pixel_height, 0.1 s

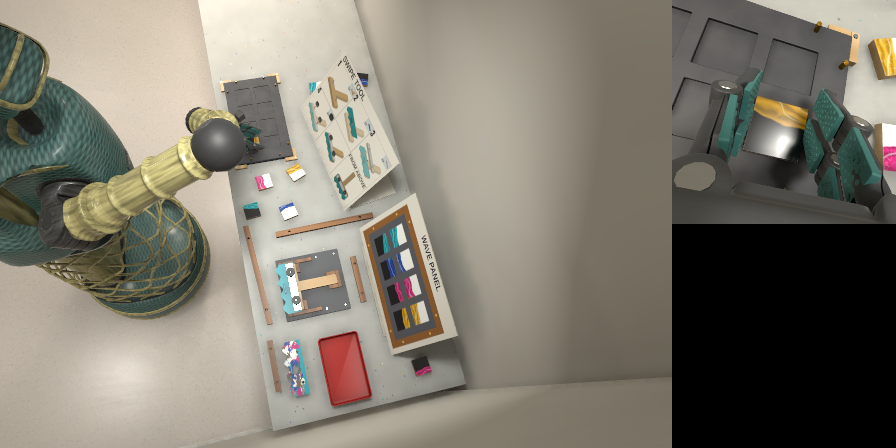R -169 1555 834, 64 75 15, 22 1 -98, 49. Base. Camera 1601, 7 94 33, 100 -7 0

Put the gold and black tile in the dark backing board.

R253140045500500500515 B500500500
